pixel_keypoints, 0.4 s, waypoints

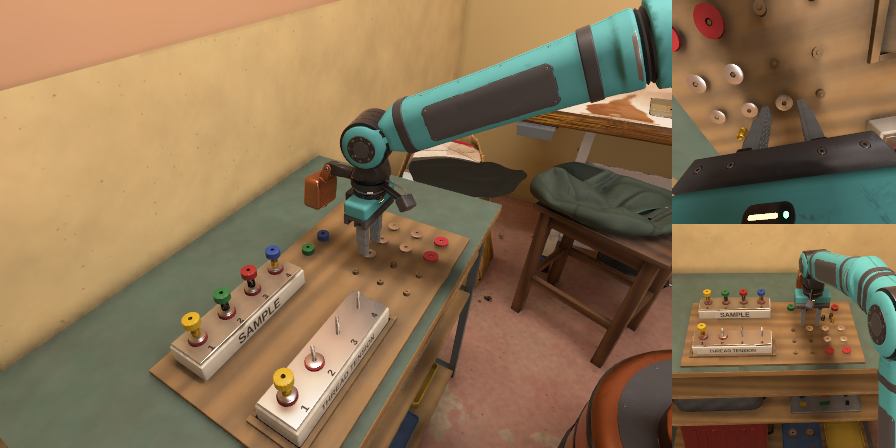R 67 37 808, 4 81 59, -56 51 -66, 37. Camera 1279, -4 -81 -59

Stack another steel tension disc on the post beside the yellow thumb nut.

R533464514539527513525549514
